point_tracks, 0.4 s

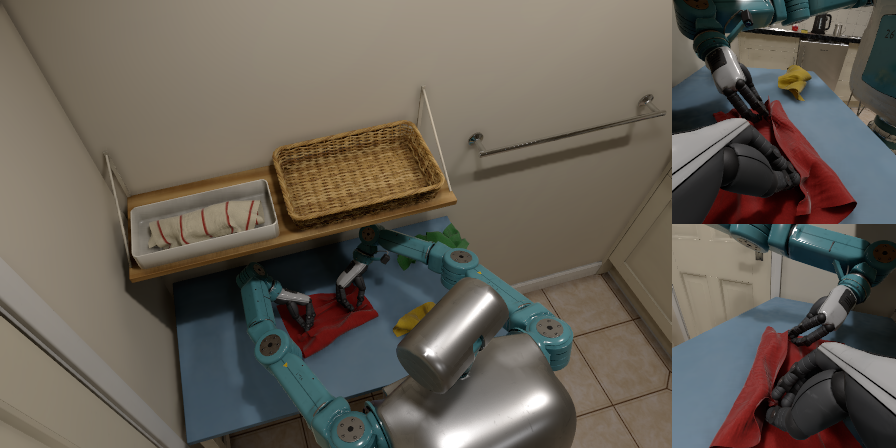R 57 244 1529, 22 93 31, -95 28 -15, 9, tips 15 36 124, 21 59 125, 4 60 125. L -87 305 1482, 27 95 16, -88 31 -35, 0, tips 12 -49 123, 21 -46 124, 4 -52 126. Base. Camera 1386, -3 -61 -79
0: (345.3, 268.2, 1.492)
1: (358.5, 302.4, 1.531)
2: (349.5, 305.3, 1.527)
3: (0.015, 0.036, 0.124)
4: (0.021, 0.059, 0.125)
5: (0.004, 0.060, 0.125)
10: (293.7, 289.0, 1.463)
11: (302.1, 328.4, 1.478)
12: (308.2, 325.8, 1.485)
13: (0.012, -0.049, 0.123)
14: (0.021, -0.046, 0.124)
15: (0.004, -0.052, 0.126)
base: (0.000, 0.000, 0.000)

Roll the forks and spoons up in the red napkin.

0: (347.5, 266.7, 1.490)
1: (362.9, 299.7, 1.533)
2: (348.8, 304.2, 1.526)
3: (0.015, 0.026, 0.124)
4: (0.021, 0.067, 0.125)
5: (0.004, 0.067, 0.125)
10: (292.3, 287.7, 1.457)
11: (300.3, 326.8, 1.477)
12: (306.4, 324.2, 1.484)
13: (0.019, -0.079, 0.107)
14: (0.018, -0.027, 0.113)
15: (0.005, -0.038, 0.118)
